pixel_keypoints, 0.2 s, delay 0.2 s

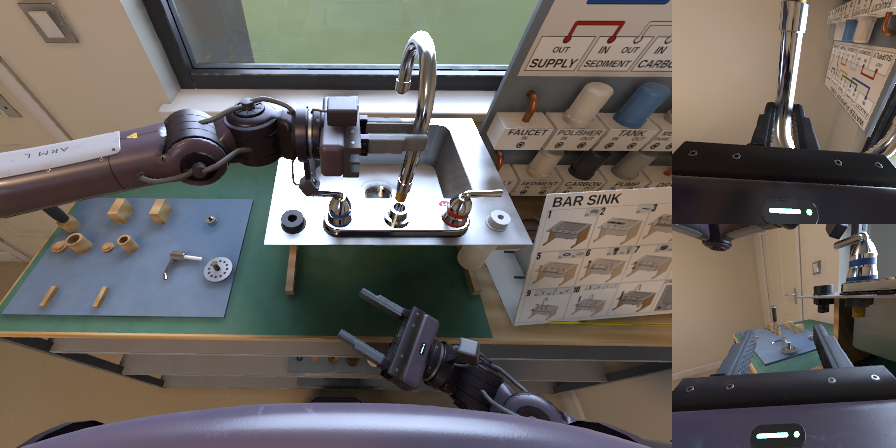R 33 148 466, -86 -49 12, 47 -71 53, 66. L 103 -115 376, 100 1 -1, 1 -80 60, 19. Base. Head 0 53. Camera 645, 0 -60 -80

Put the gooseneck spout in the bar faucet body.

R586696499507672498530602498 L487371510576365495578379525 B500500500
